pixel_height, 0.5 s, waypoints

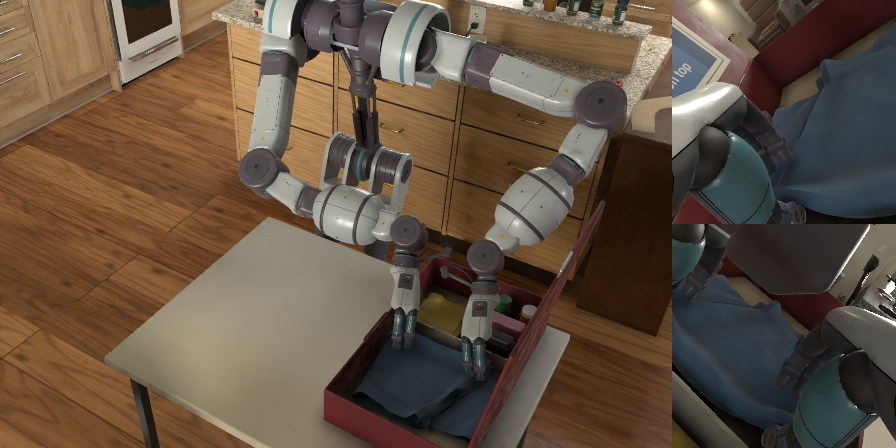R 188 1305 1273, -1 98 -21, -22 -20 -95, 41, tips 21 27 153, 29 88 154, 6 88 154. L 342 1304 1180, 10 97 -23, 23 21 95, 41, tips 21 -27 153, 30 -89 154, 6 -89 154. Base. Camera 1360, 1 60 80, 100 -1 0

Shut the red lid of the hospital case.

R406321106499499500499t500500500i500501499m500500500 L476350108500500500499t500500500i500500500m500500500 B500500500
